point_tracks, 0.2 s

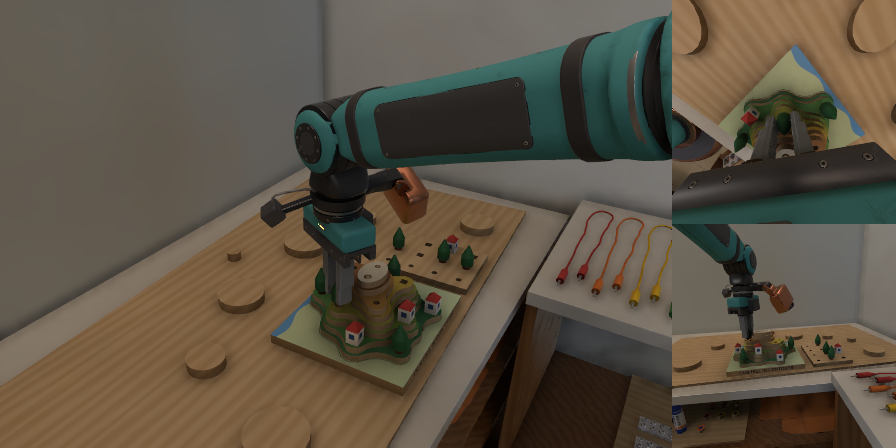R 3 90 763, 0 87 49, -50 -42 76, 20. Camera 503, -1 -87 -49
0: (336.9, 211.4, 0.704)
1: (344.5, 296.0, 0.747)
2: (330.1, 281.2, 0.778)

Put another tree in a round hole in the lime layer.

0: (337.5, 214.2, 0.707)
1: (344.4, 297.7, 0.751)
2: (331.2, 284.3, 0.779)
